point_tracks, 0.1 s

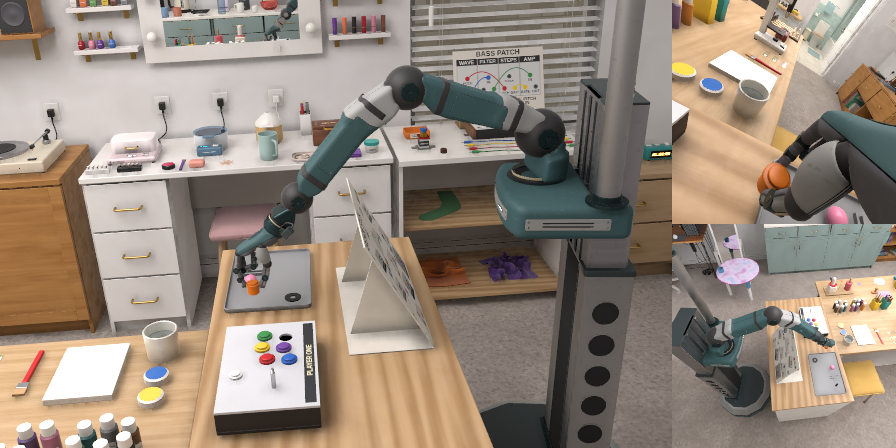R -202 141 1684, 2 97 25, -99 -1 13, 17, tips 15 24 124, 15 68 125, 6 44 63. Base. Camera 899, -5 -91 -41
0: (249.4, 233.5, 1.654)
1: (259.3, 281.5, 1.681)
2: (244.3, 281.2, 1.686)
3: (0.015, 0.024, 0.124)
4: (0.015, 0.068, 0.125)
5: (0.006, 0.044, 0.063)
base: (0.000, 0.000, 0.000)

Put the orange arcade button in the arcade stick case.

0: (255.1, 238.0, 1.607)
1: (263.1, 287.1, 1.635)
2: (253.8, 287.2, 1.636)
3: (0.016, 0.033, 0.123)
4: (0.016, 0.060, 0.123)
5: (0.006, 0.045, 0.063)
